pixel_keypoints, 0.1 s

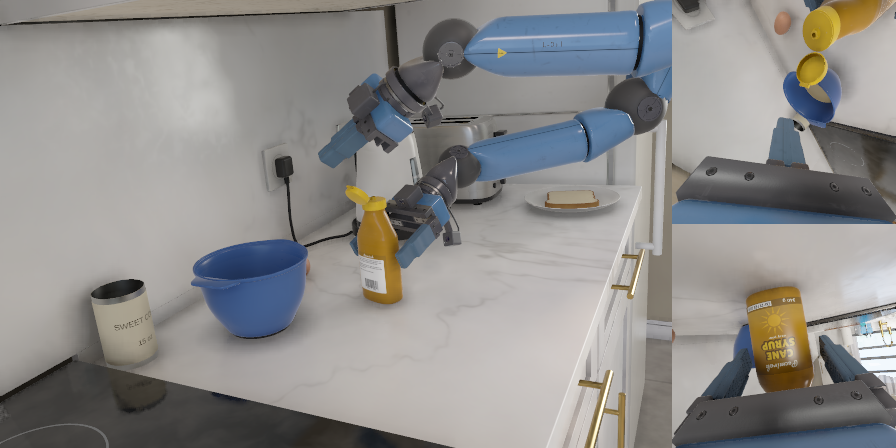R 71 43 1004, -64 64 -43, 65 14 -75, 94. L -7 -97 905, -70 56 44, 22 76 -61, 0. Camera 408, -11 -95 -28

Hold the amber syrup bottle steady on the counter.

R583474495516537495564556494 L556315500497404500494389500
